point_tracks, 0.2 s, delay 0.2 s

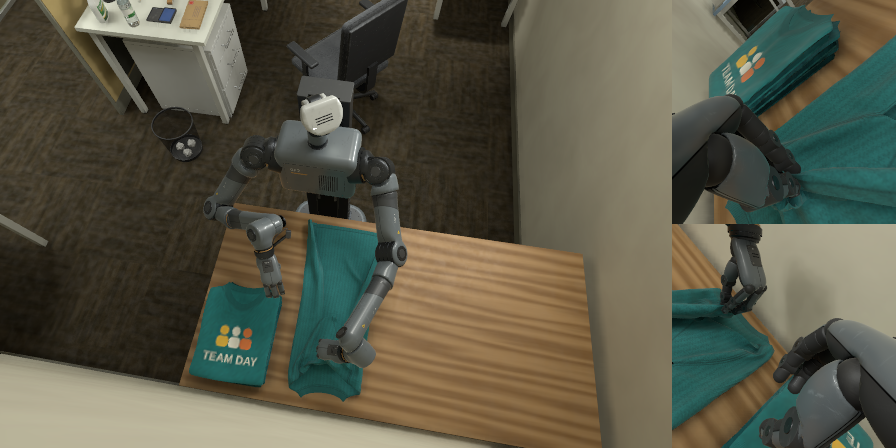R -201 213 1381, 4 56 83, 21 81 -55, 36, tips 17 20 123, 26 73 125, 6 73 125, -15 73 121. L -24 443 1403, 0 41 91, 99 15 -6, 0, tips 16 -38 124, 24 -53 126, 6 -54 125, -13 -47 121. Base. Camera 1557, 0 -41 -91
0: (271.7, 268.1, 1.282)
1: (276.4, 276.9, 1.397)
2: (278.5, 291.3, 1.366)
3: (0.017, 0.020, 0.123)
4: (0.026, 0.073, 0.125)
5: (0.006, 0.073, 0.125)
6: (-0.015, 0.073, 0.121)
10: (327.9, 343.6, 1.294)
11: (331.1, 348.6, 1.403)
12: (325.5, 347.7, 1.404)
13: (0.016, -0.038, 0.124)
14: (0.024, -0.053, 0.126)
15: (0.006, -0.054, 0.125)
16: (-0.013, -0.047, 0.121)
base: (0.000, 0.000, 0.000)

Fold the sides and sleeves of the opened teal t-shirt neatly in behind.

4: (0.026, 0.074, 0.124)
10: (326.9, 344.1, 1.315)
11: (328.8, 348.8, 1.424)
12: (323.4, 347.5, 1.425)
13: (0.022, -0.074, 0.106)
14: (0.022, -0.030, 0.115)
15: (0.006, -0.042, 0.119)
16: (-0.013, -0.048, 0.121)
